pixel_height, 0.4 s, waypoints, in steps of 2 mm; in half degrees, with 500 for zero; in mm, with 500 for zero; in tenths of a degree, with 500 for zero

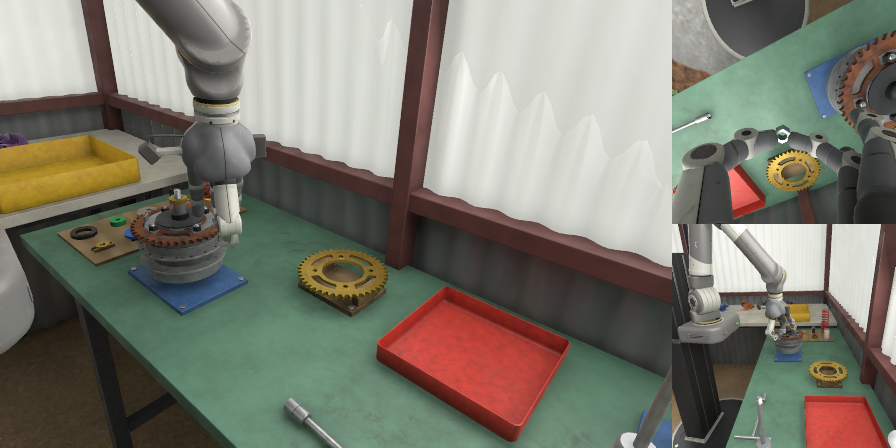R -158 315 604, -3 100 6, -36 -7 93, 11, tips 0 -20 159, 30 95 176, 0 15 160, -30 95 177. Base. Camera 1243, 2 44 90, 100 -5 0

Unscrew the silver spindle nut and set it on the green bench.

R245302416501531500489t500510495i500500500m500486492r500500500 B500500500
